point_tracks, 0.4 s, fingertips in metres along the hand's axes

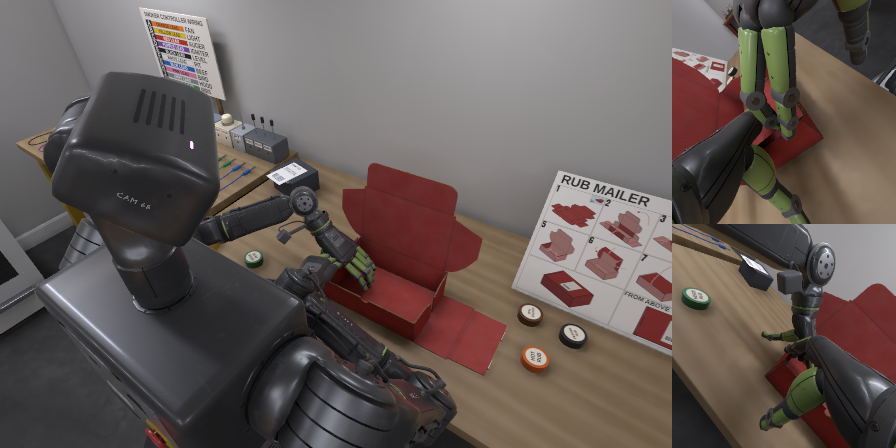R -45 149 953, 12 59 80, 25 -80 55, 96, tips 15 -12 123, 21 106 124, 4 107 125, -12 107 122, -28 104 102. L 8 135 1059, 5 73 68, -81 -36 45, 96, tips 15 35 107, 21 -129 107, 4 -130 109, -12 -128 107, -31 -123 86. Base. Camera 797, -6 -77 -64
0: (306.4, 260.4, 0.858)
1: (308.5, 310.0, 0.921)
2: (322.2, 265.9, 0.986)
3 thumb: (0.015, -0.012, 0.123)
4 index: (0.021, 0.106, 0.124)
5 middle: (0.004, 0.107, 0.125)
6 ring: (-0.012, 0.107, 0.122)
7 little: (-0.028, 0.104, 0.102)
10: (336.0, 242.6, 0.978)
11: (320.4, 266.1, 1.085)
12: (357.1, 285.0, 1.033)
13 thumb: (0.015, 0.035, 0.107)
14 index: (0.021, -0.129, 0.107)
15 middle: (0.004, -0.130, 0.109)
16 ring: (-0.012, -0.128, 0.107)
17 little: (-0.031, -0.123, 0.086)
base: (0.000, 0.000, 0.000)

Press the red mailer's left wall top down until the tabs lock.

0: (308.3, 263.5, 0.870)
1: (309.4, 313.5, 0.928)
2: (322.6, 273.7, 0.994)
4 index: (0.022, 0.106, 0.124)
5 middle: (0.005, 0.090, 0.128)
6 ring: (-0.012, 0.108, 0.121)
10: (332.0, 241.9, 1.001)
11: (318.9, 266.1, 1.108)
12: (355.0, 283.0, 1.053)
13 thumb: (0.015, 0.037, 0.106)
14 index: (0.021, -0.130, 0.107)
15 middle: (0.004, -0.130, 0.108)
16 ring: (-0.012, -0.131, 0.105)
17 little: (-0.030, -0.125, 0.083)
